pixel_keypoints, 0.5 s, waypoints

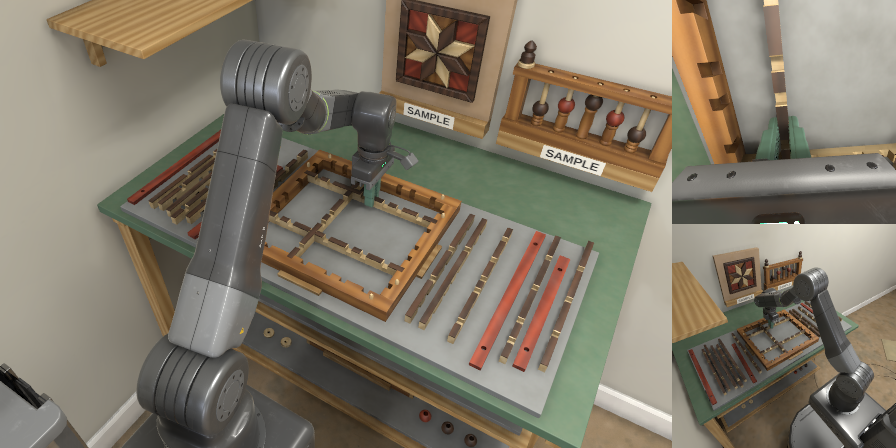R 81 -58 1216, 1 72 69, -53 59 -61, 11. Base. Camera 1661, -1 -72 -69

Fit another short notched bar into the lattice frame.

R537397499539453502530468497 B500500500
